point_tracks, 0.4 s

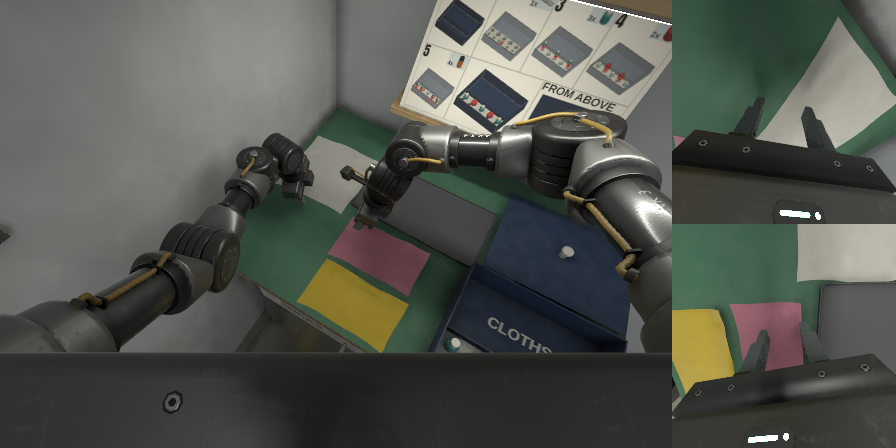R 66 -16 813, -20 35 91, 37 -84 40, 42. L -91 -92 905, 14 32 94, 17 -94 29, 53. Base. Head 0 60. Camera 782, 0 -50 -87
0: (375.3, 196.7, 0.703)
1: (356.4, 226.9, 0.800)
2: (364.5, 206.9, 0.825)
10: (292.0, 171.3, 0.793)
11: (305.8, 179.5, 0.916)
12: (300.7, 202.6, 0.895)
base: (0.000, 0.000, 0.000)
head: (0.001, 1.046)

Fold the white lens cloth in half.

0: (375.5, 196.8, 0.703)
1: (356.6, 226.9, 0.800)
2: (364.6, 206.9, 0.825)
10: (295.3, 168.5, 0.791)
11: (309.2, 179.8, 0.913)
12: (299.2, 198.7, 0.895)
head: (0.003, 1.046)
